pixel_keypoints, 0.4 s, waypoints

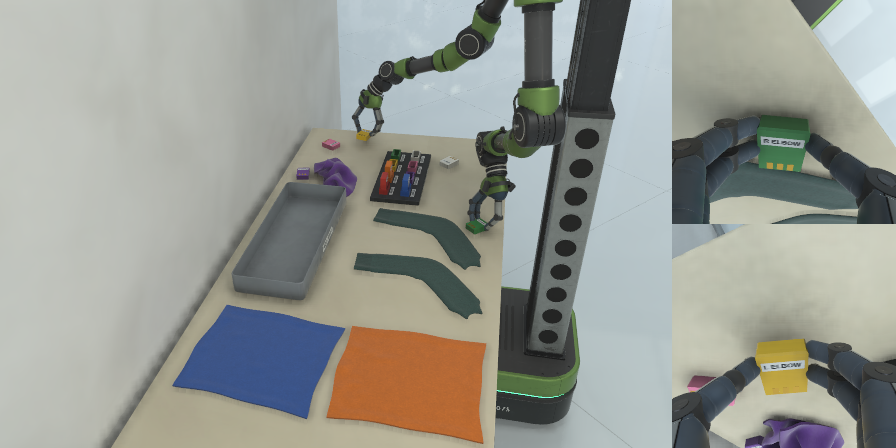R 115 -351 2382, -11 95 31, 88 24 -41, 37, tips 0 -28 145, 12 26 146, -12 26 147. L 436 -6 1893, -24 88 41, 47 47 -75, 36, tips 0 26 144, 12 -28 146, -12 -28 146. Base. Camera 1080, -4 -83 -55

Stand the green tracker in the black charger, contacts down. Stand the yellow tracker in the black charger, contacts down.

R541300468528346471539351476t500515495i500487496m500487496 L657441500648501503640491497t500485495i500515497m500514496 B500500500
